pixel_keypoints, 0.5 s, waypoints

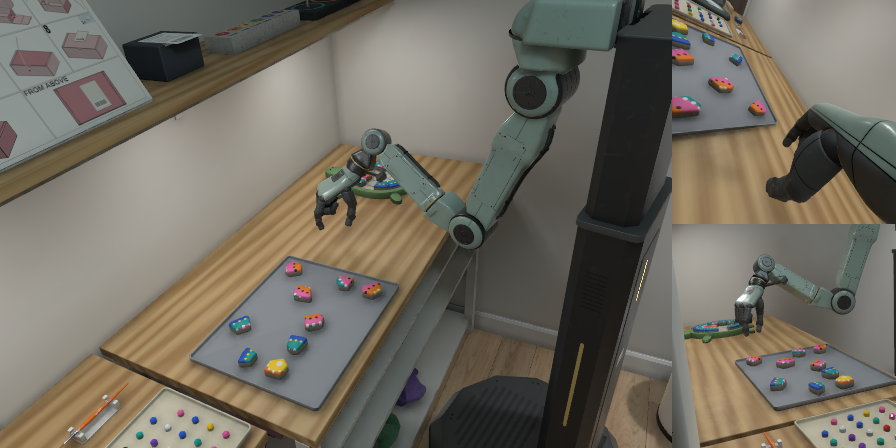R -4 -4 1524, 1 85 53, -98 12 -17, 38, tips 19 16 149, 20 96 150, 8 52 89, -13 49 79. Base. Camera 893, -9 -84 -53

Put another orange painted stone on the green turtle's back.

R474487427487536439470552416t500500500i500500500m500500500r500500500 B500500500
